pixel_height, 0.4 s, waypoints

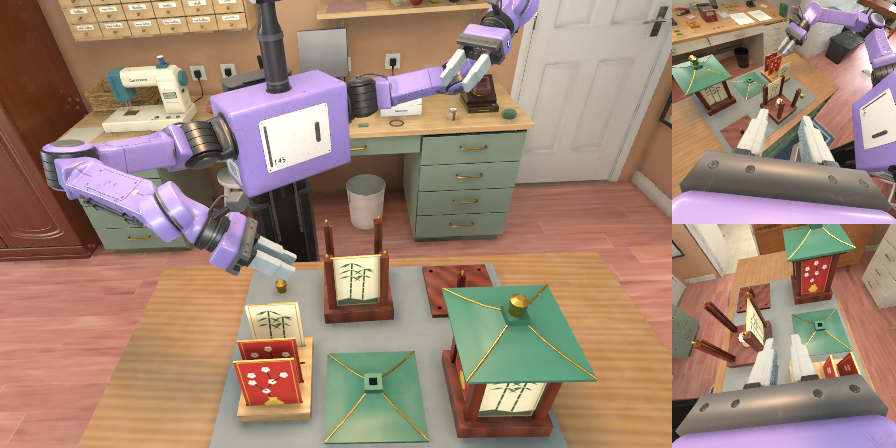R -118 486 518, 79 61 1, 2 -1 -100, 22. L 230 300 849, -63 55 -55, -65 0 76, 44. Base. Camera 733, -4 61 79, 100 7 0

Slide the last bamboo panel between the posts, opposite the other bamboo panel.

R254302209499501504500 L456079433 B500500500
